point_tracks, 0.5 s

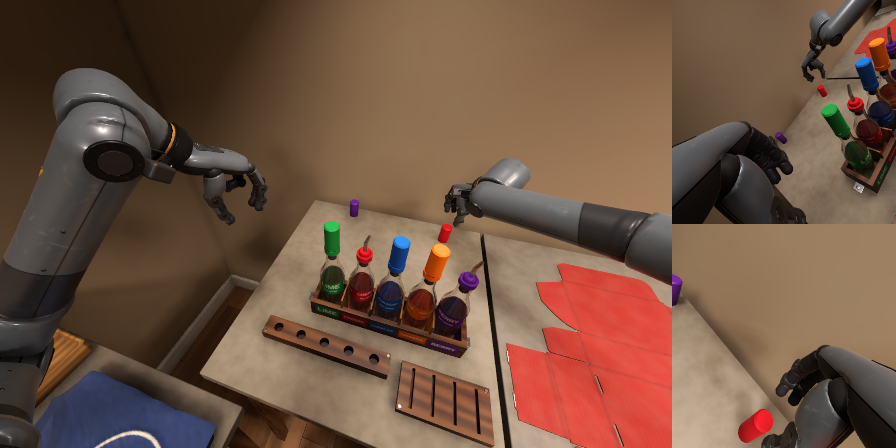R 343 -27 757, 0 72 69, 4 -69 72, 43, tips 16 17 124, 26 76 125, 6 77 125, -13 40 66. L -166 -27 462, 3 73 68, -67 52 -53, 37, tips 17 -20 124, 26 -73 125, 6 -73 125, -13 -40 66. Base. Head 8 41. Camera 601, 0 -75 -66
0: (467.3, 179.3, 0.675)
1: (456.0, 221.2, 0.735)
2: (449.8, 206.9, 0.780)
3: (0.016, 0.017, 0.124)
4: (0.026, 0.076, 0.125)
5: (0.006, 0.077, 0.125)
6: (-0.013, 0.040, 0.066)
10: (219.2, 144.7, 0.380)
11: (227.4, 216.0, 0.447)
12: (255.0, 200.2, 0.477)
13: (0.017, -0.020, 0.124)
14: (0.026, -0.073, 0.125)
15: (0.006, -0.073, 0.125)
16: (-0.013, -0.040, 0.066)
base: (0.000, 0.000, 0.000)
head: (0.131, 0.719)

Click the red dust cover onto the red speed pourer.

0: (461.7, 186.8, 0.710)
1: (450.5, 226.0, 0.771)
2: (446.7, 212.0, 0.816)
10: (219.2, 144.6, 0.380)
11: (227.5, 215.9, 0.447)
12: (255.1, 199.9, 0.477)
14: (0.026, -0.074, 0.125)
head: (0.133, 0.720)
